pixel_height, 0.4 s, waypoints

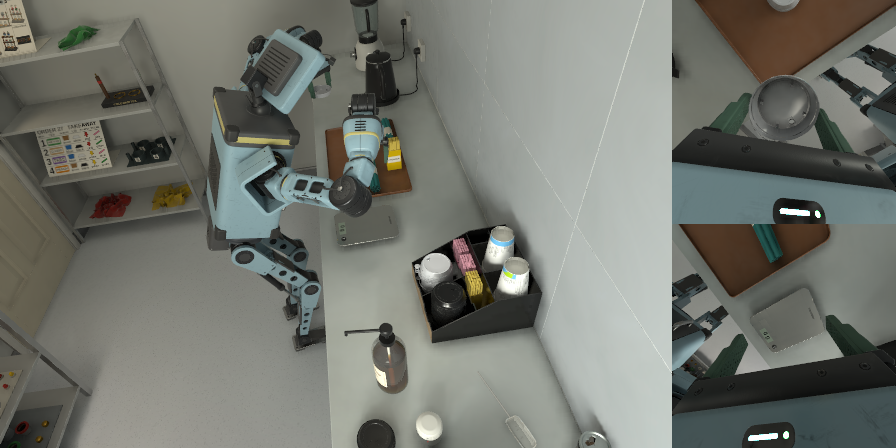R -27 917 1251, -3 100 5, 98 4 -18, 110. L -200 913 1764, 3 100 -4, -69 -1 -73, 87. Base. Camera 1165, -10 69 72, 99 15 0

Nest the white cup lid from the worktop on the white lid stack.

R366147257541498521500 L331090279466468491499 B500500500
